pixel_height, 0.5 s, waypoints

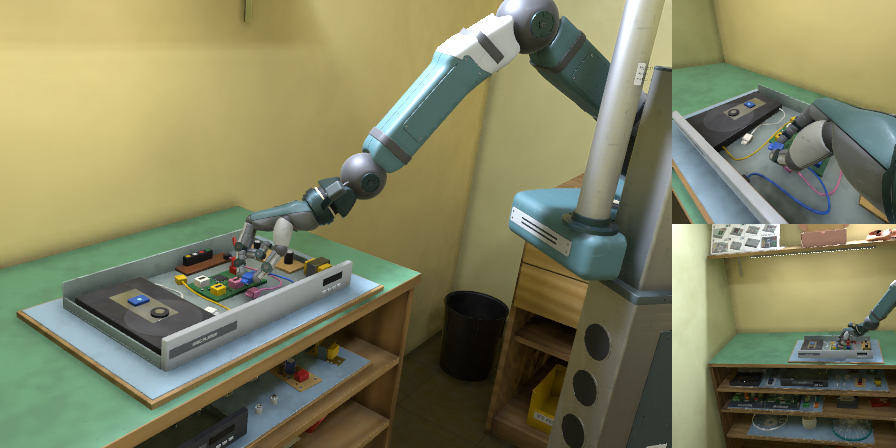R -90 426 935, -26 80 -54, -93 -6 35, 4, tips 15 34 124, 15 62 126, 6 44 69. Base. Camera 490, 3 33 94, 99 -10 0

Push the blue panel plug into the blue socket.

R251265068533475504497t500504499i500497499m500500500 B500500500
